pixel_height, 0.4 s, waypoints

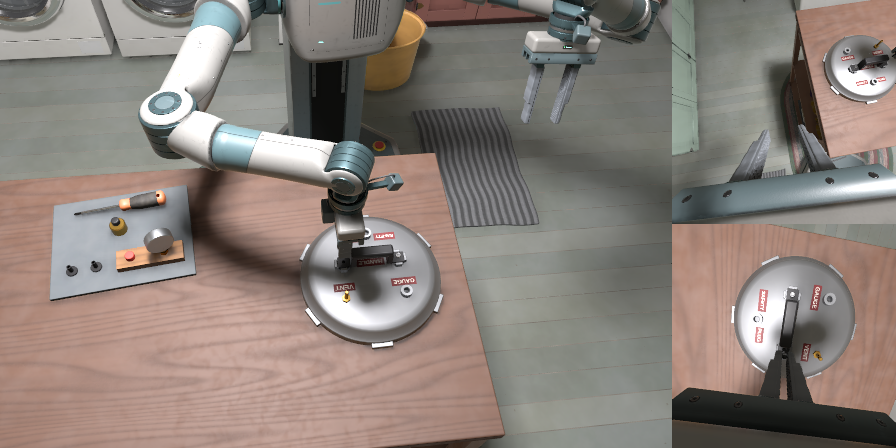R 42 997 572, 0 100 0, 12 0 -99, 9. L 441 864 813, -3 93 -36, -100 -5 -7, 52. Base. Camera 1109, 2 85 53, 100 -3 0

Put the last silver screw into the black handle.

R342248111500500500491 L540115244500500500500 B500500500
